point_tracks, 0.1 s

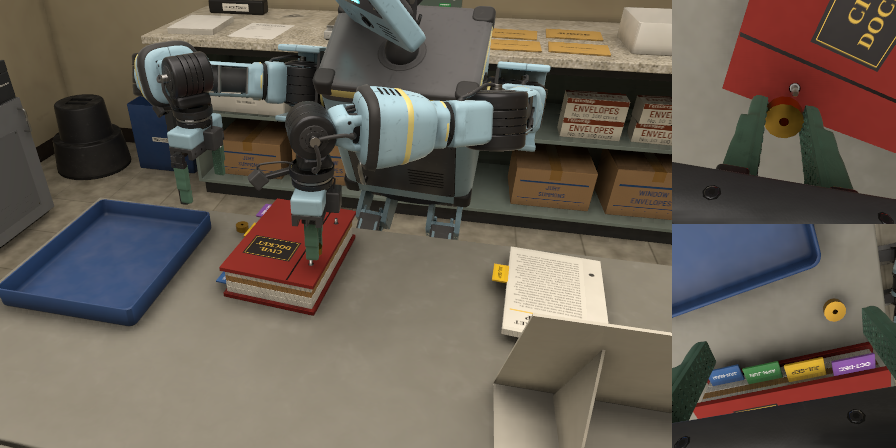R -254 -81 1059, 1 85 53, 33 -50 80, 110. L -36 38 923, 1 85 53, 14 -53 84, 25. Base. Camera 632, -1 -85 -53
0: (193.9, 122.0, 0.995)
1: (184.2, 196.7, 1.007)
2: (219.7, 166.7, 1.111)
10: (311.2, 182.2, 0.860)
11: (315.6, 238.2, 0.942)
12: (310.9, 253.4, 0.904)
base: (0.000, 0.000, 0.000)

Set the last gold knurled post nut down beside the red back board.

0: (194.0, 122.1, 0.995)
1: (184.3, 196.7, 1.007)
2: (219.8, 166.7, 1.111)
10: (323.8, 189.5, 0.839)
11: (325.9, 250.1, 0.912)
12: (323.5, 257.1, 0.895)
